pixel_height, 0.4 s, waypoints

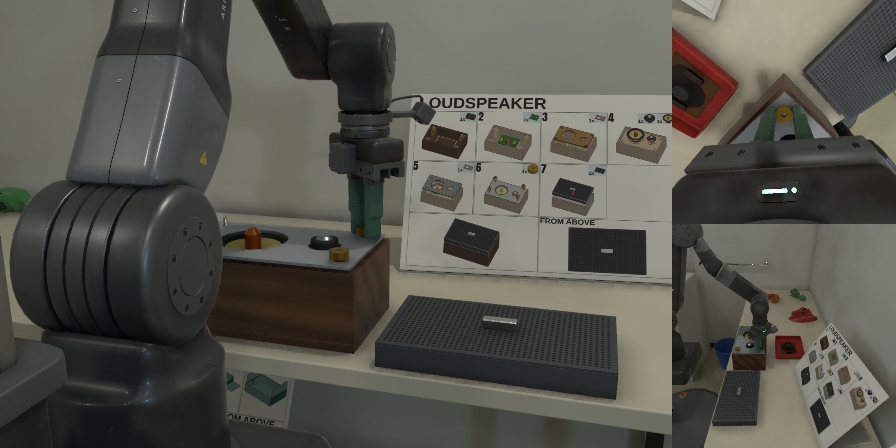R 36 259 953, 0 100 0, 51 0 -86, 24. Base. Camera 381, 0 26 97, 100 1 0

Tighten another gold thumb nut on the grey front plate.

R365225121500603500477 B501500500
